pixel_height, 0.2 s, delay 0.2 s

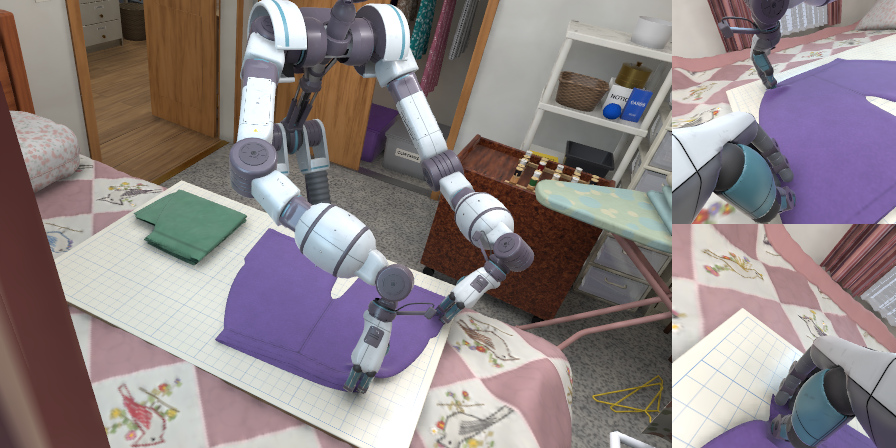R 196 941 736, -5 99 10, -42 7 -90, 16, tips 21 39 153, 30 73 154, 6 77 154. L 439 940 995, -29 94 20, 57 0 82, 7, tips 21 -44 153, 30 -73 155, 6 -71 153. Base. Camera 978, 8 57 82, 99 -14 0

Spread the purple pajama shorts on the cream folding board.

R360381033499499501515t500496500i500514502m500505501 L443309035499499500516t500506500i500495500m499485504 B500500500
